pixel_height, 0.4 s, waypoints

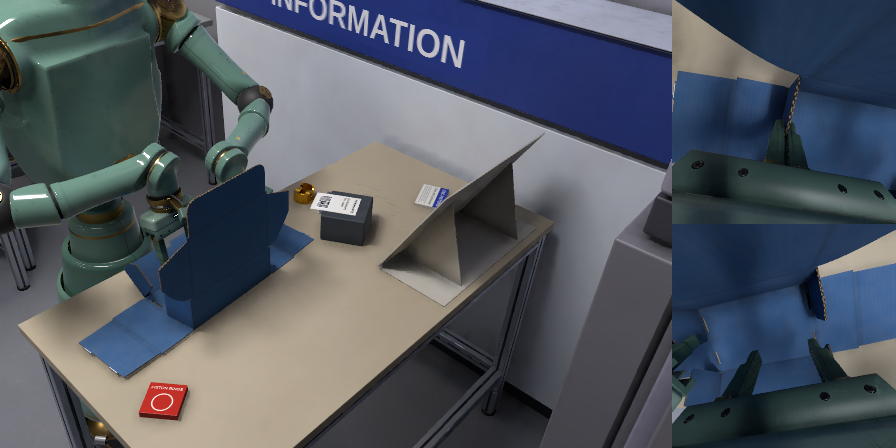R -300 849 1054, 12 99 -9, -59 0 -80, 65. L -167 910 1172, 23 95 -22, -64 -2 -77, 2. Base. Camera 961, 2 58 81, 100 -3 0

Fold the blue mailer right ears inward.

R137260112493499490480 L249247046501500502501 B500500500
